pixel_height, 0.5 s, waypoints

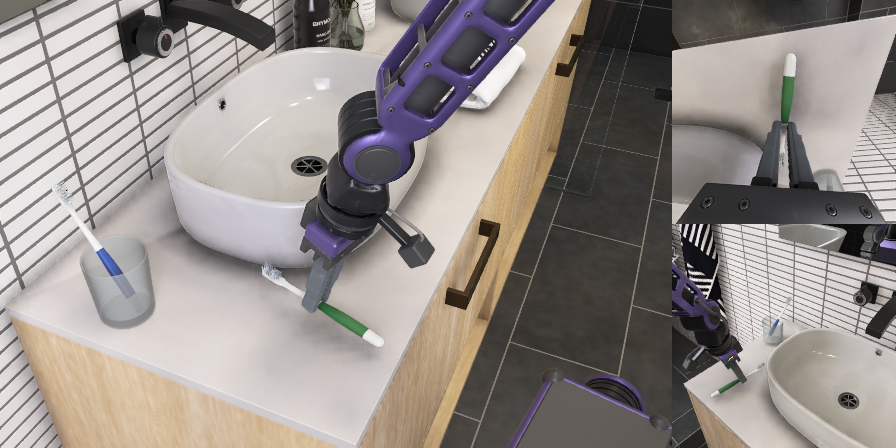R -23 565 584, -24 96 15, -61 -3 -79, 9. Camera 602, 0 62 79, 100 0 0

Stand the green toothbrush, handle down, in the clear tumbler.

R196209162526489557491
